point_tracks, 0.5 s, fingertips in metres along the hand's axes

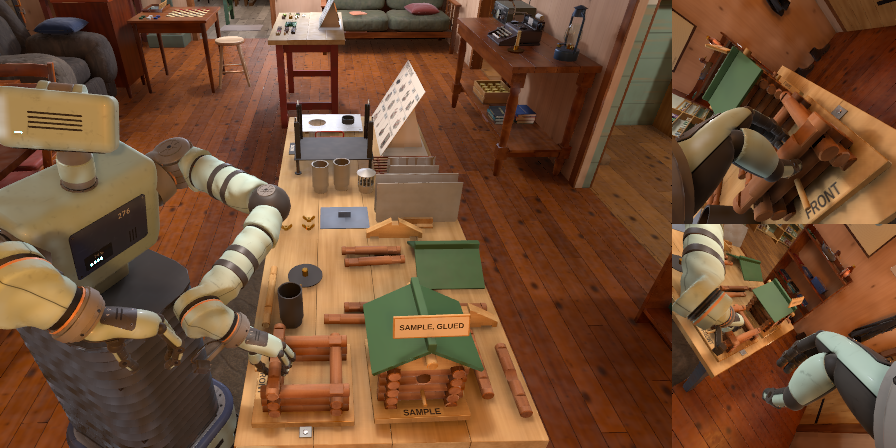R -250 185 616, 0 82 58, 96 -16 22, 32, tips 13 17 104, 17 62 105, 3 62 105. L -120 286 892, 10 76 64, -99 10 5, 20, tips 12 -24 104, 18 -56 105, 4 -57 105. Base. Camera 836, 0 -82 -58
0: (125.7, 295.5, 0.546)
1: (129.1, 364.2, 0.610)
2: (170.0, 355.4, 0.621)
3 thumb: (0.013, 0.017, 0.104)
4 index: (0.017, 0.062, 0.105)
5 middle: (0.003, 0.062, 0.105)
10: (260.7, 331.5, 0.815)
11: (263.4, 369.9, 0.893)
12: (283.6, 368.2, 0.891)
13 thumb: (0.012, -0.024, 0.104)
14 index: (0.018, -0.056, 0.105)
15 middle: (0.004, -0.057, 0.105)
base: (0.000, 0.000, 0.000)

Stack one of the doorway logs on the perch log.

0: (126.1, 295.3, 0.546)
1: (129.3, 364.1, 0.610)
2: (170.1, 355.3, 0.622)
3 thumb: (0.012, 0.017, 0.104)
4 index: (0.017, 0.061, 0.105)
10: (260.9, 334.8, 0.820)
11: (267.4, 372.4, 0.897)
12: (279.7, 371.3, 0.896)
13 thumb: (0.013, -0.035, 0.101)
14 index: (0.017, -0.049, 0.103)
15 middle: (0.004, -0.052, 0.104)
